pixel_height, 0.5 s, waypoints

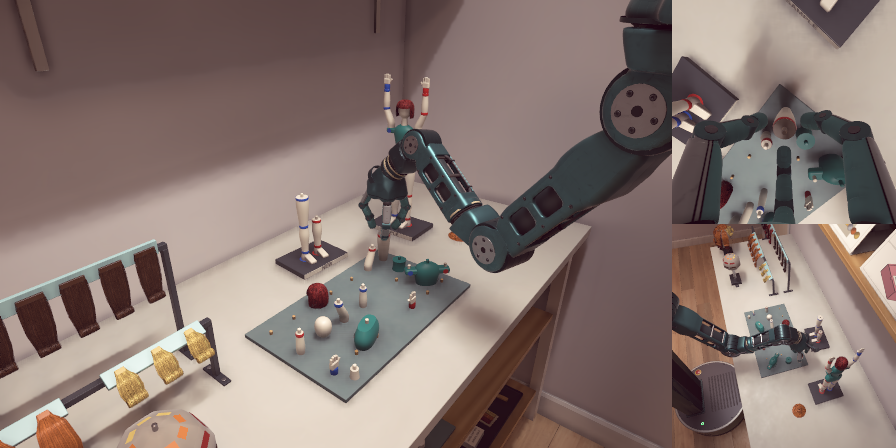R 104 498 1005, -3 99 14, 84 10 -54, 44, tips 0 -30 152, 26 15 152, -27 15 152. Base. Camera 596, -1 44 90, 100 2 0

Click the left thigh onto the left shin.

R383248039500500500499t500501500i500500500m500500499 B500500500
